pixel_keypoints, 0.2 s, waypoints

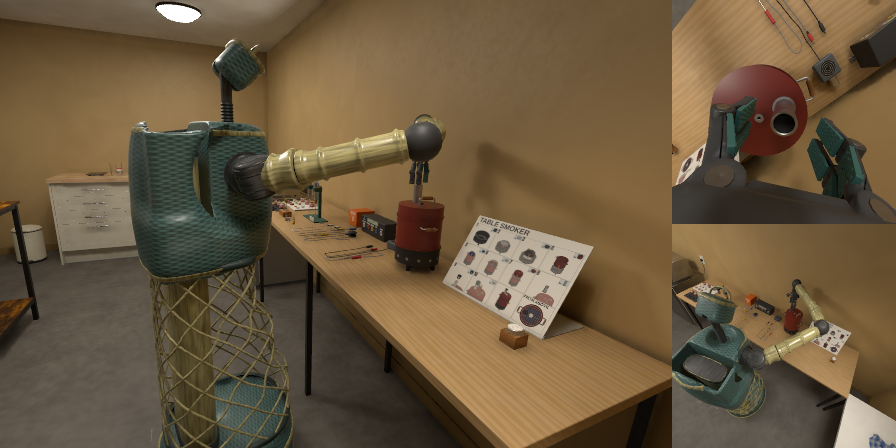R 359 -189 1499, -3 97 24, 52 -19 83, 78. Base. Camera 545, 3 -97 -24

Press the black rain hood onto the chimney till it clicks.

R580383509574426509581424509 B500500500
